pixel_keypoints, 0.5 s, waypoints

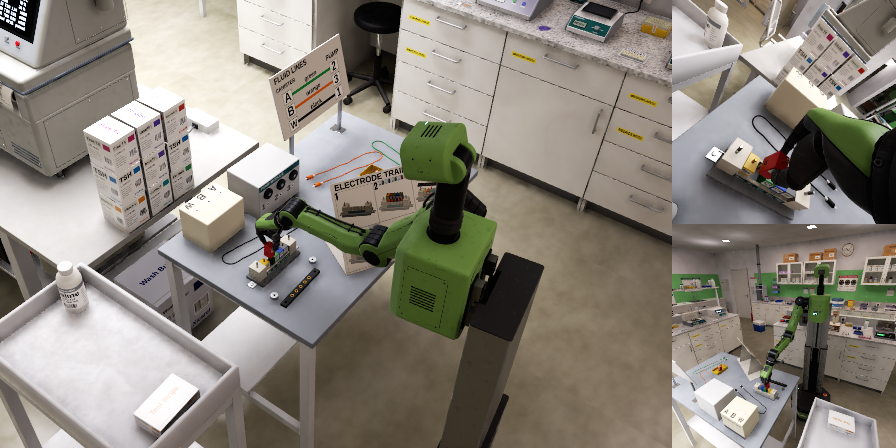R -207 62 2263, 1 68 73, -79 -45 43, 14, tips 15 25 125, 16 64 125, 7 44 68, -10 41 61. Base. Camera 2586, 3 -73 -68

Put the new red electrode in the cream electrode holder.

R431491502435533503431529500t501506499i500495499m500500500r500500500 B500500500
